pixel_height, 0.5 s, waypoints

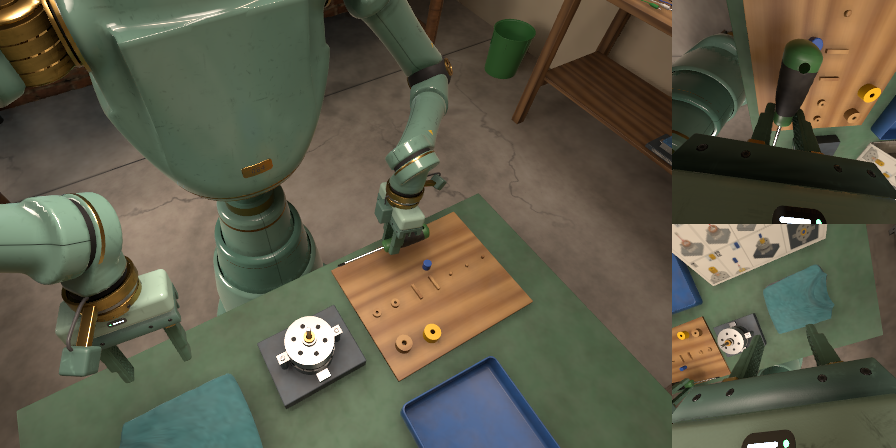R -223 521 159, 11 96 -25, -93 1 -38, 59. L 117 728 464, -8 98 -18, 29 -15 -94, 26. Base. Camera 820, 0 82 57, 100 0 0

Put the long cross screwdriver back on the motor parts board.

R132372295497498499500 L389248042510480520474
